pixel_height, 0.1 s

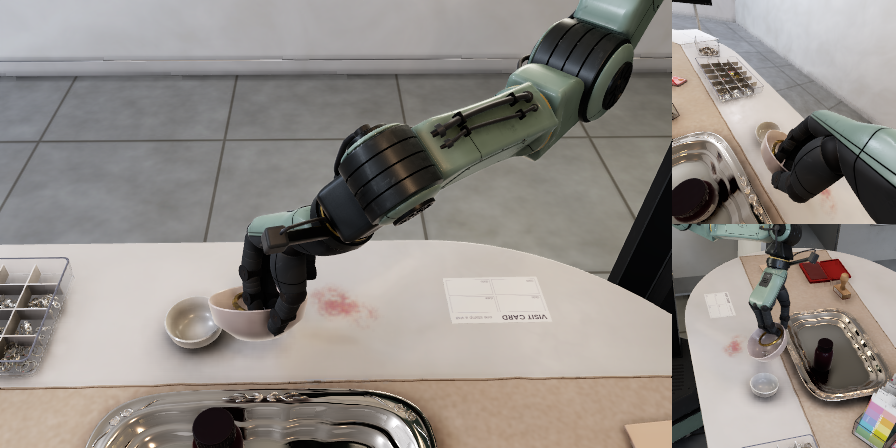R -72 551 440, -17 95 -26, -52 14 84, 8, tips 20 40 148, 29 70 149, 9 63 149, -14 52 68. Camera 674, 0 68 73, 100 0 0

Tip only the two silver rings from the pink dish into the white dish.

R243309130484507501492t501520493i499493497m498486492r500499500
